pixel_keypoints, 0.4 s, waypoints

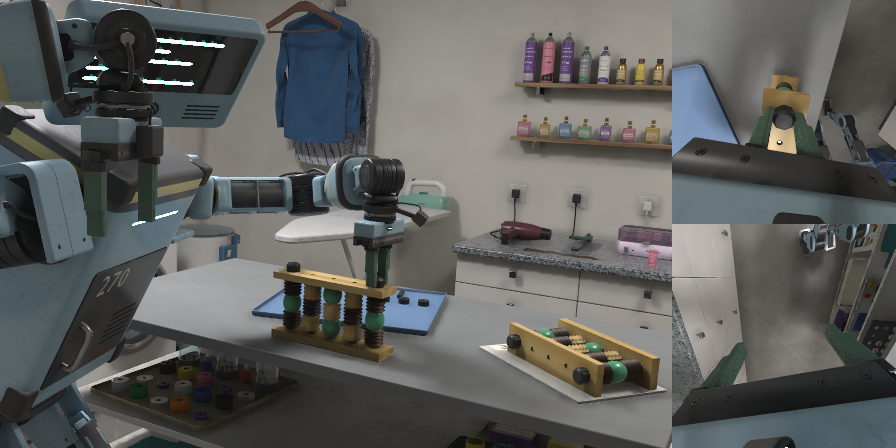R -257 -7 910, -4 99 16, 22 -14 96, 110. L 82 111 1510, -4 99 15, -61 10 -79, 29. Base. Camera 1338, 4 -99 -15

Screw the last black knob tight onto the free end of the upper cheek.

R287341501259502500312480500 L542492500531584496548577504 B501500500
